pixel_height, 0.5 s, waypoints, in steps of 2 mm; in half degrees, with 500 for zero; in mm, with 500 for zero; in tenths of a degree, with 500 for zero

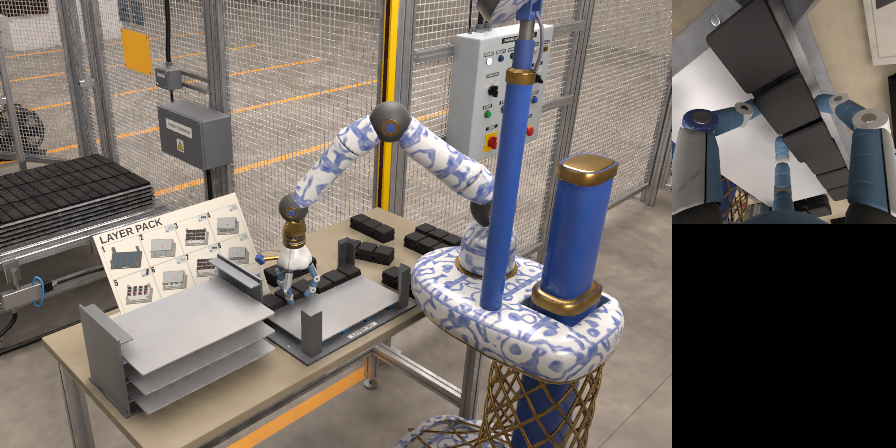R -97 931 1535, 0 100 0, 28 0 96, 58, tips 0 -35 145, 38 22 147, -29 14 145. Base. Camera 1773, 1 43 90, 100 -1 0

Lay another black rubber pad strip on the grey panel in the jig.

R294297414500500500486t500504499i490493498m506500498
